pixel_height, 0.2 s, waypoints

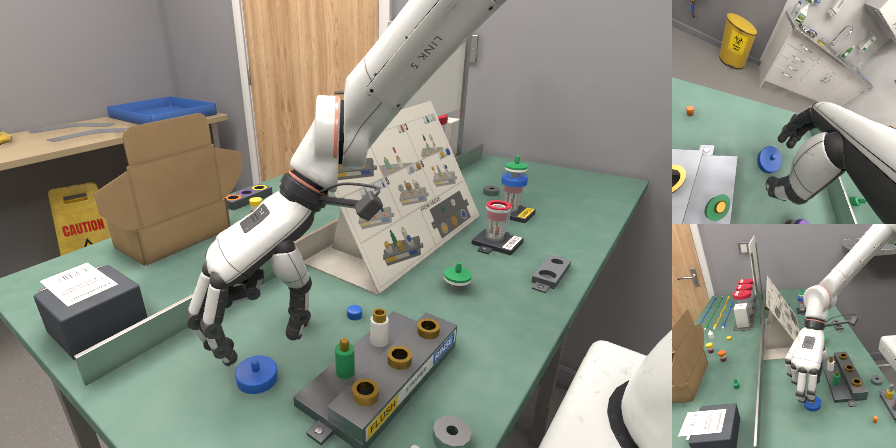R -114 386 477, 0 100 0, -93 0 -37, 69, tips 21 21 177, 34 111 178, 9 112 178, -14 57 94, -30 56 84. Base. Camera 452, -1 42 91, 100 3 0

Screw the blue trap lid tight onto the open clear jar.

R257341058500500500499t500500500i500501500m500500500r500499500l500500500 B500500500
